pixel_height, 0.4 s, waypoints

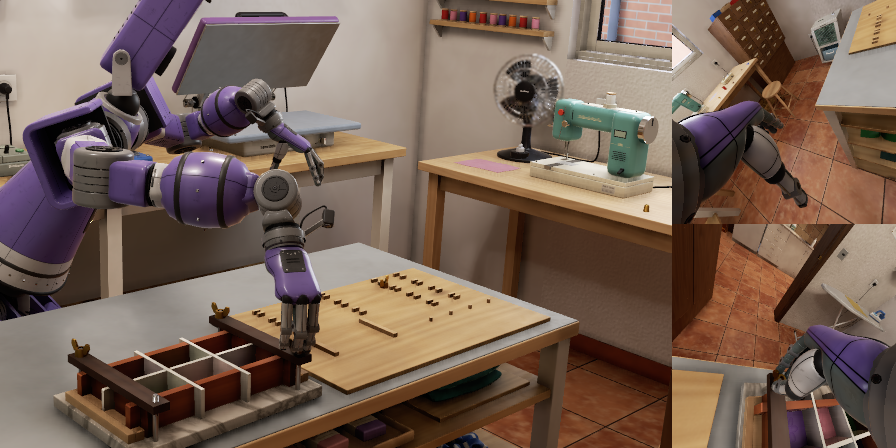R -27 555 1331, 0 100 0, 30 0 -96, 11, tips 17 32 125, 22 57 126, 4 58 125, -13 52 121. L -79 533 2286, 0 100 0, -100 0 -1, 96, tips 15 12 123, 21 -106 124, 4 -106 125, -13 -107 122. Base. Camera 654, 1 27 96, 100 -4 0

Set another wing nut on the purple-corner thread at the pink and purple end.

R301340101501499499530t499483499i499516500m500516500r500520500 L293179121500500500500 B501500500
